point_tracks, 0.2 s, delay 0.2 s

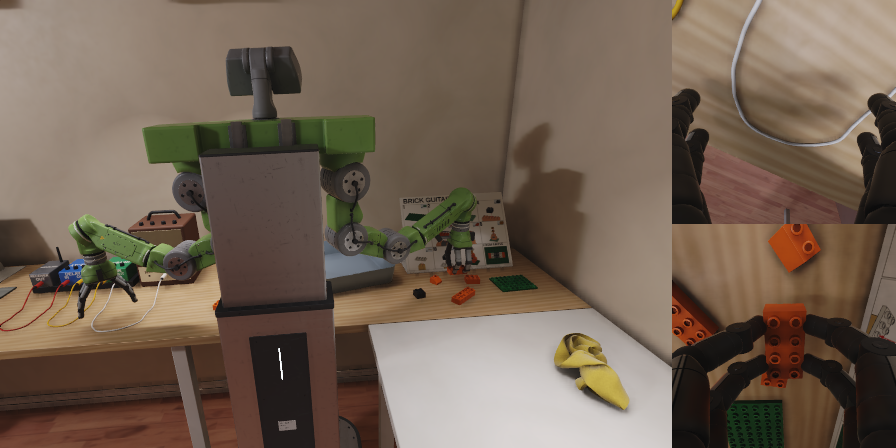R 439 158 1354, 4 94 33, -12 -32 94, 24, tips 18 -19 146, 18 21 146, -18 21 146, -18 -20 146. L -729 256 1194, 4 94 33, 82 -22 53, 126, tips 18 74 147, 18 -74 147, -18 -74 147, -18 74 147. Base. Camera 673, -4 -94 -33
0: (458.7, 235.8, 1.314)
1: (458.9, 269.4, 1.333)
2: (453.7, 264.1, 1.374)
3: (0.018, -0.019, 0.146)
4: (0.018, 0.021, 0.146)
5: (-0.018, 0.021, 0.146)
6: (-0.018, -0.020, 0.146)
10: (97.7, 269.1, 1.155)
11: (132.2, 295.6, 1.233)
12: (80.0, 310.9, 1.155)
13: (0.018, 0.074, 0.147)
14: (0.018, -0.074, 0.147)
15: (-0.018, -0.074, 0.147)
16: (-0.018, 0.074, 0.147)
base: (0.000, 0.000, 0.000)

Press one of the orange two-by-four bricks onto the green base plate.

0: (491.4, 232.6, 1.292)
1: (490.1, 265.8, 1.318)
2: (485.8, 262.3, 1.346)
3: (0.018, 0.014, 0.128)
4: (0.018, -0.025, 0.114)
5: (-0.018, -0.024, 0.116)
6: (-0.018, 0.023, 0.120)
10: (97.8, 269.1, 1.154)
11: (132.4, 295.6, 1.233)
12: (80.1, 310.9, 1.155)
